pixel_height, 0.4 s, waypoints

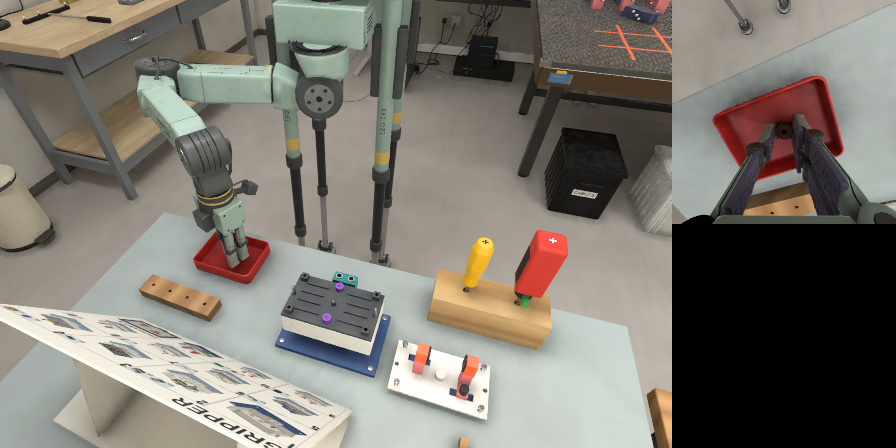R -223 600 541, 0 100 0, 75 0 -66, 22. Base. Camera 631, -1 70 72, 100 2 0

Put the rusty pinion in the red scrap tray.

R232252027500500499491 B500499500
